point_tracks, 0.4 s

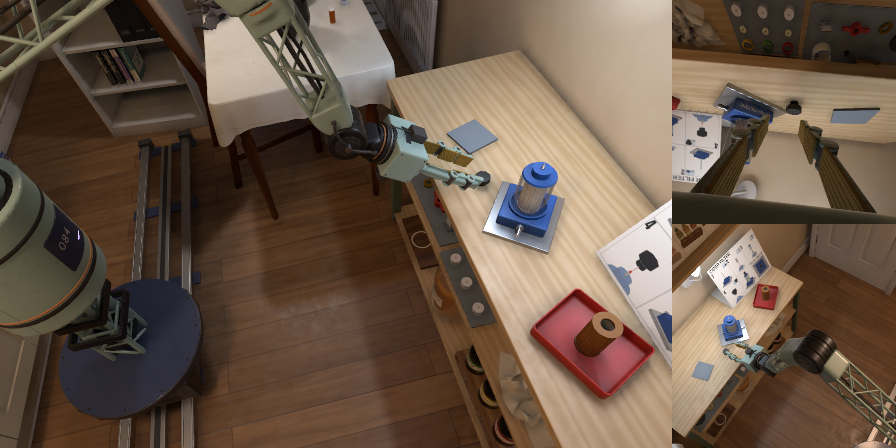R 314 -130 1042, 88 17 45, -14 -80 59, 60. Camera 887, -11 -58 -81
0: (426.5, 157.0, 0.988)
1: (471.0, 181.4, 1.018)
2: (460.3, 157.3, 1.065)

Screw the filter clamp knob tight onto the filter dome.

0: (421.4, 157.4, 1.012)
1: (465.1, 180.4, 1.044)
2: (454.2, 157.1, 1.091)
